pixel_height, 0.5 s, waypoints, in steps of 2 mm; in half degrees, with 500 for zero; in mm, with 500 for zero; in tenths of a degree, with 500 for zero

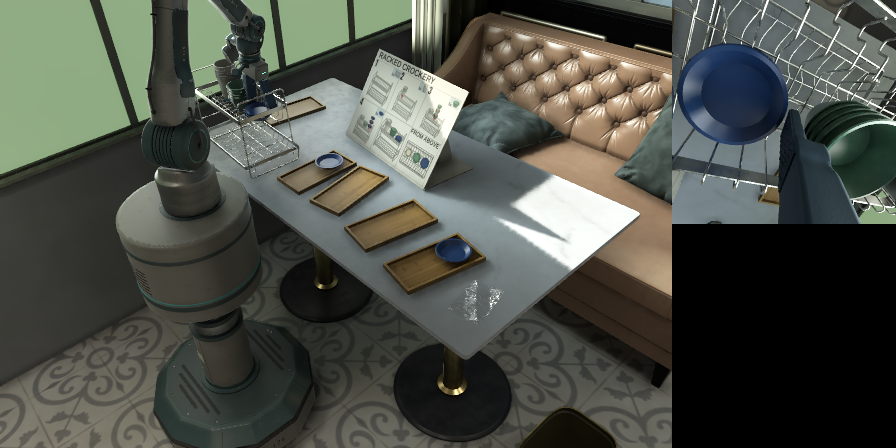R -318 779 1645, -12 98 13, -69 -18 71, 90. Base. Camera 1717, -4 62 79, 100 7 0

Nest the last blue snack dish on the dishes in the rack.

R252072513496521499500 B500500500
